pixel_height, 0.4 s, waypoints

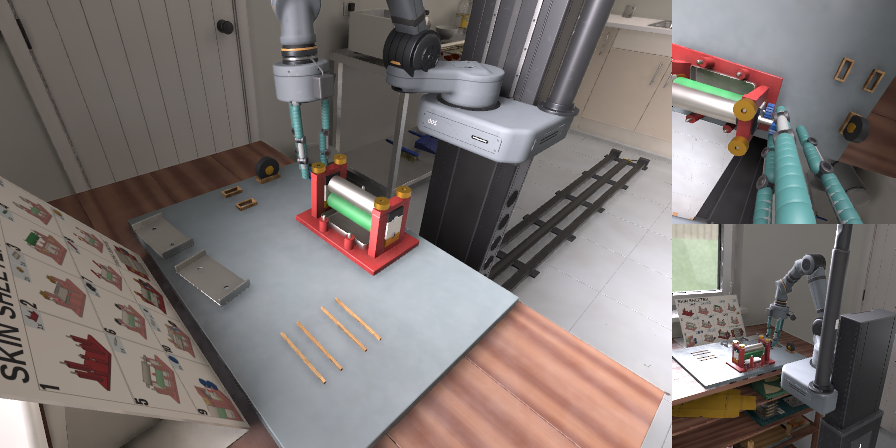R -41 358 678, 9 99 -11, -98 6 -21, 39. Base. Camera 467, 2 60 80, 100 -3 0

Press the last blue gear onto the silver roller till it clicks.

R311166109500500500489 B500500500
